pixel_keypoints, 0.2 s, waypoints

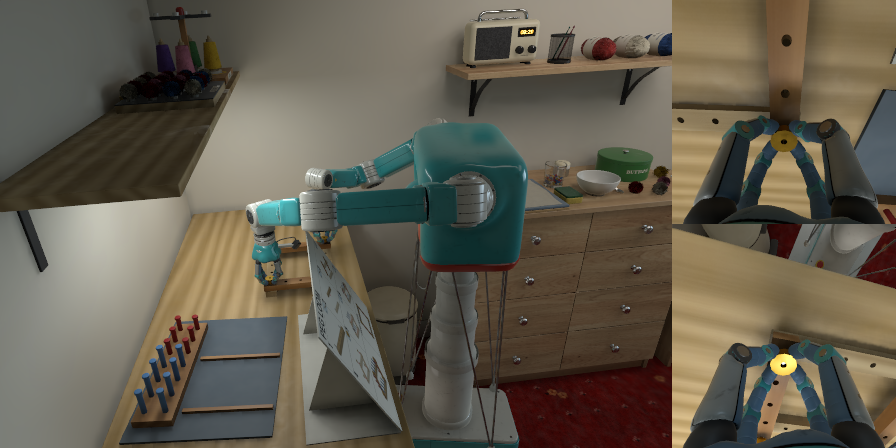R -40 48 1590, 7 90 43, -44 41 -80, 21, tips 0 -17 123, 16 0 122, 0 17 123, -18 0 123. L -195 162 1375, 4 90 44, 80 24 -56, 19, tips 0 17 122, 16 0 123, 0 -16 122, -16 0 122. Base. Camera 792, -5 -90 -44

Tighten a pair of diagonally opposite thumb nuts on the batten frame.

R485470499489516496486521503t500505498i493500497m500492497r508500497 L429526499436581502431578496t500493496i489500495m500510495r510500495 B500500500
